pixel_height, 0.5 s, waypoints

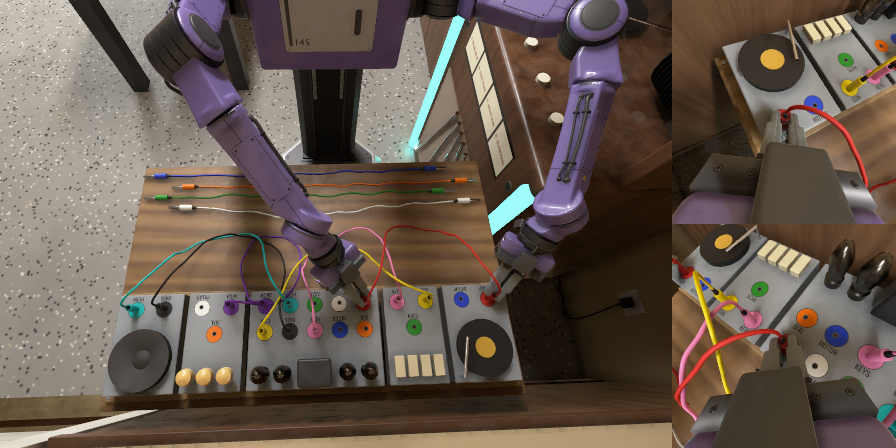R 64 729 130, 52 71 -48, -68 0 -73, 12. L 347 730 141, -38 70 -60, -84 0 54, 12. Base. Camera 802, 1 93 37, 100 -2 0

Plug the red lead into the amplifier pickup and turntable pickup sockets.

R360295076499500500510 L494290075501501499515 B500500500
